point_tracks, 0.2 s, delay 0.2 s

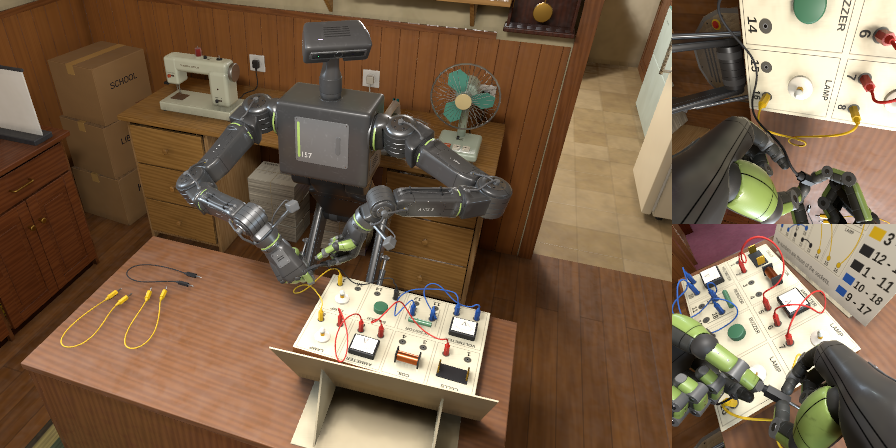R -67 123 1411, 42 31 85, 40 78 -48, 1, tips 18 35 106, 19 57 107, 7 45 63, -10 43 56, -22 41 51. L -34 93 1408, -90 43 2, -25 -47 -85, 12, tips 15 -27 124, 15 -66 125, 6 -43 75, -10 -41 66, -22 -39 60. Base. Camera 1827, 1 -82 -58
0: (286.1, 258.8, 1.308)
1: (307.4, 267.5, 1.416)
2: (310.5, 274.0, 1.406)
3: (0.018, 0.035, 0.106)
4: (0.019, 0.057, 0.107)
5: (0.007, 0.045, 0.063)
6: (-0.010, 0.043, 0.056)
7: (-0.022, 0.041, 0.051)
10: (363.6, 238.8, 1.406)
11: (320.1, 256.4, 1.395)
12: (323.4, 261.6, 1.422)
13: (0.015, -0.027, 0.124)
14: (0.015, -0.066, 0.125)
15: (0.006, -0.043, 0.075)
16: (-0.010, -0.041, 0.066)
17: (-0.022, -0.039, 0.060)
base: (0.000, 0.000, 0.000)

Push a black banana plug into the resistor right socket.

0: (285.8, 259.1, 1.308)
1: (307.2, 267.8, 1.415)
2: (310.2, 274.2, 1.406)
3: (0.018, 0.044, 0.102)
4: (0.022, 0.045, 0.099)
5: (0.006, 0.045, 0.063)
6: (-0.011, 0.042, 0.056)
7: (-0.021, 0.041, 0.051)
10: (357.2, 245.5, 1.401)
11: (313.4, 263.3, 1.389)
12: (316.9, 268.3, 1.417)
13: (0.015, -0.028, 0.125)
15: (0.006, -0.044, 0.075)
16: (-0.010, -0.041, 0.065)
